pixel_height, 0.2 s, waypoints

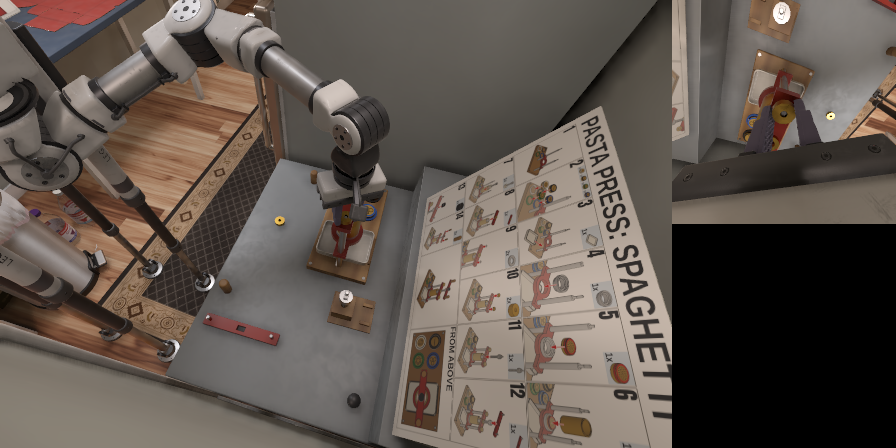R 50 510 349, 0 100 0, -96 0 -30, 26. Camera 753, 5 84 54, 100 -6 0

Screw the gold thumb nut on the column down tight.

R345215243500549500490
